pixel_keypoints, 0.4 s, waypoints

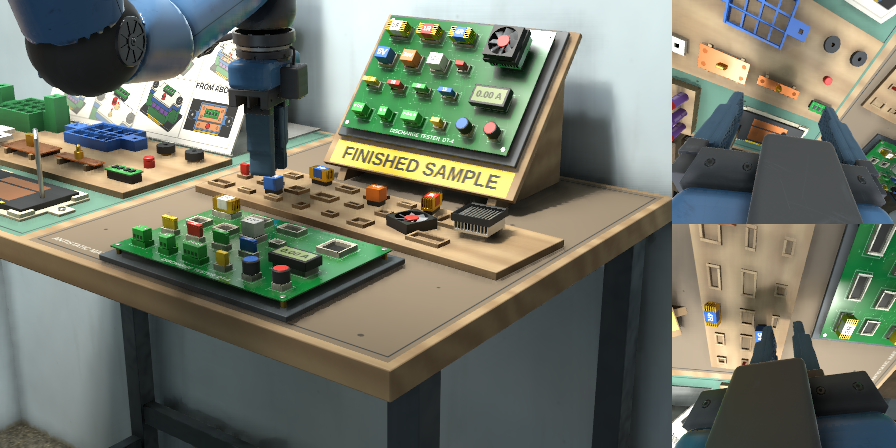R -78 -72 1236, 2 94 33, -35 31 -88, 23. L -332 -200 1382, 7 92 39, 90 11 -43, 94. Base. Camera 1217, -2 -94 -33

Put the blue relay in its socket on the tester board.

R433248529448391526426404531 L228136500 B500500500
